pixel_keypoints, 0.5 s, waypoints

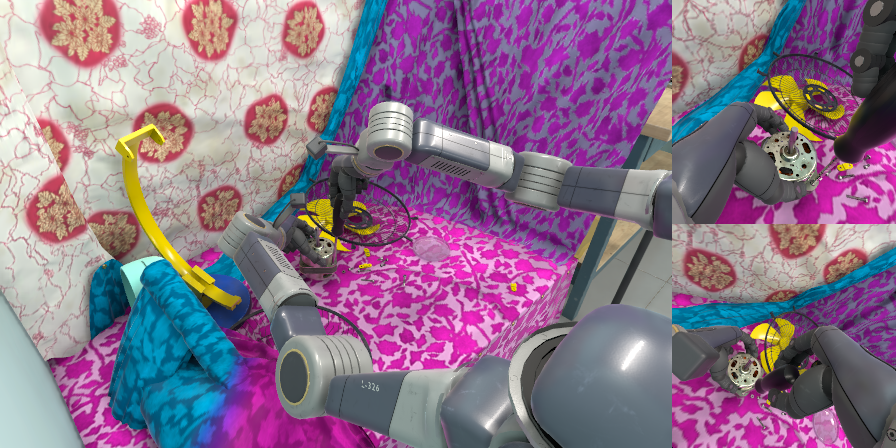R 10 -33 875, -12 81 58, -26 -59 77, 24, tips 15 26 124, 24 66 126, 6 66 125, -10 40 66, -21 39 60. L -43 52 971, 63 50 59, 28 56 -78, 68, tips 15 -6 125, 23 -89 126, 6 -89 126, -11 -43 56, -22 -42 51. Camera 675, -2 -81 -59

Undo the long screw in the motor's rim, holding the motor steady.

R513388500506479508502467492t502525492i498487496m499487495r500500495l501502495 L439492500483552506475520494t503457491i499521499m500524496r500500500l501501501
